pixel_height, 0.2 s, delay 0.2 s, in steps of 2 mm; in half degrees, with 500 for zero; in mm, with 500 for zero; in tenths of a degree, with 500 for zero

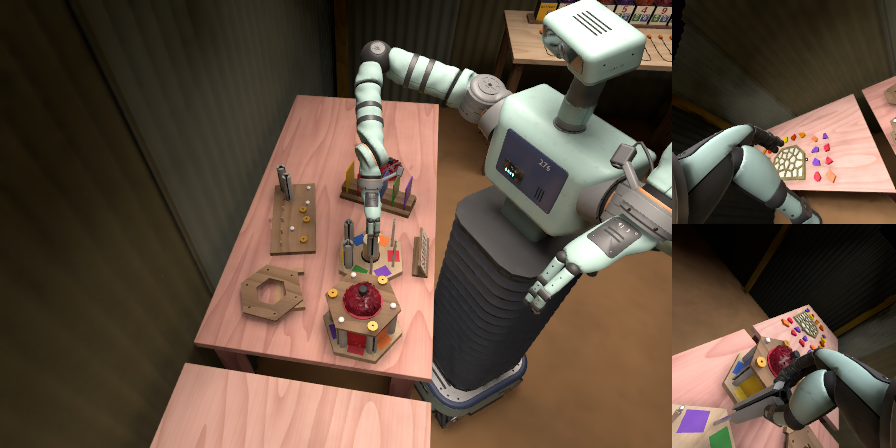R 72 872 736, 0 100 0, -8 0 -100, 23, tips 12 20 104, 20 56 105, 5 57 105. L 270 458 287, 0 100 0, 90 0 44, 81, tips 13 10 103, 18 -89 104, 3 -90 105. Base. Camera 1987, -3 76 66, 100 3 0

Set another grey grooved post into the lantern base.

R372229554500500500485t501517496i499493498m500491497 L563284764 B500500500
